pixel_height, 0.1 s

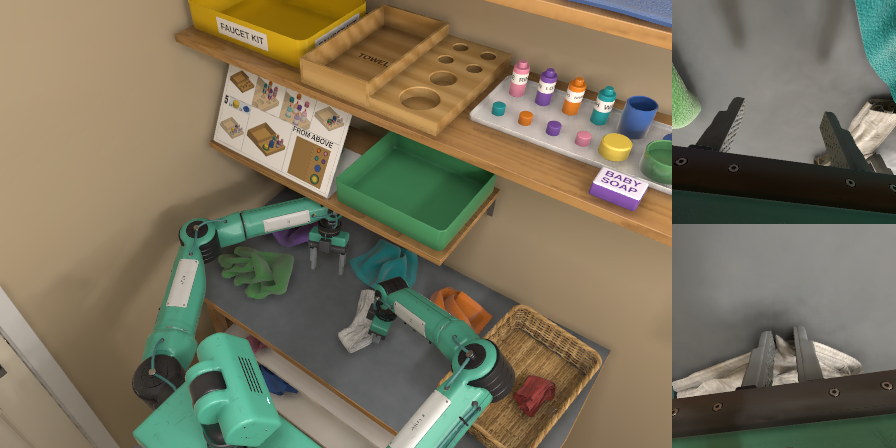R 70 1347 884, -16 99 6, -38 -1 -92, 20. L -71 1294 1090, -8 95 -30, 96 -1 -30, 76. Base. Camera 1362, -3 71 70, 100 4 0

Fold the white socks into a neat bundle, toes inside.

R377334015501500500490 L326266068 B500500500
